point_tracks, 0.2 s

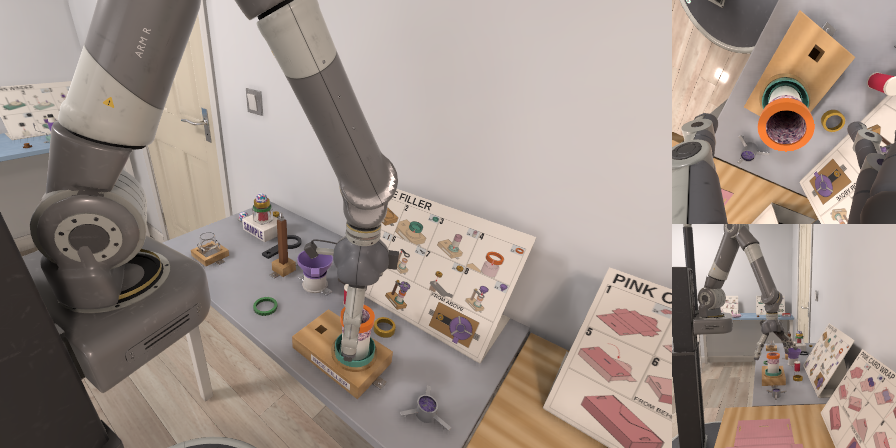R 41 174 711, -3 86 50, 19 -49 85, 152, tips 0 -91 176, 30 124 157, 0 89 178, -30 124 157. Camera 654, 3 -87 -49
0: (359.7, 261.9, 0.650)
1: (348.7, 345.2, 0.638)
2: (361.5, 283.6, 0.784)
3: (0.000, -0.091, 0.176)
4: (0.030, 0.124, 0.157)
5: (0.000, 0.089, 0.178)
6: (-0.030, 0.124, 0.157)

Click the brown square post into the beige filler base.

0: (359.7, 253.6, 0.644)
1: (349.0, 333.8, 0.638)
2: (361.3, 279.5, 0.770)
3: (0.000, -0.081, 0.176)
4: (0.030, 0.125, 0.156)
5: (0.000, 0.077, 0.178)
6: (-0.030, 0.125, 0.157)
